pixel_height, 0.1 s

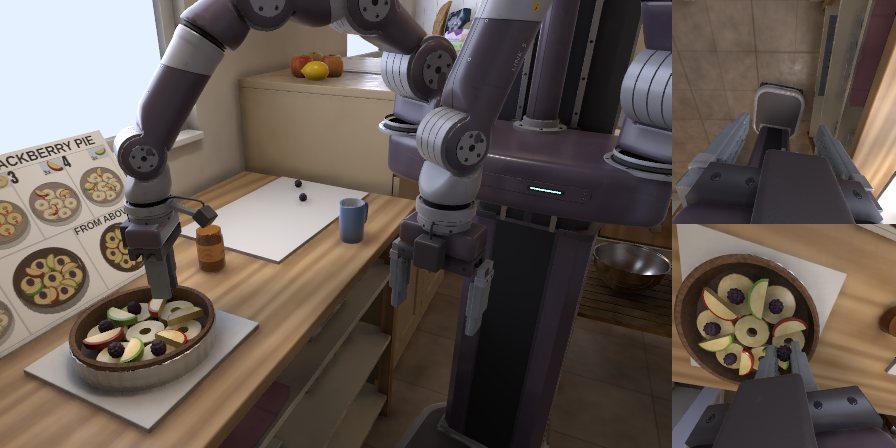R -274 414 658, 0 100 2, 1 -2 100, 21. L 131 359 521, 0 100 0, -81 0 59, 94. Base. Camera 502, 0 42 91, 100 0 0

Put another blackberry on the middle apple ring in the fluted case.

R147298086500499501495 L434307143500500500500 B500500500
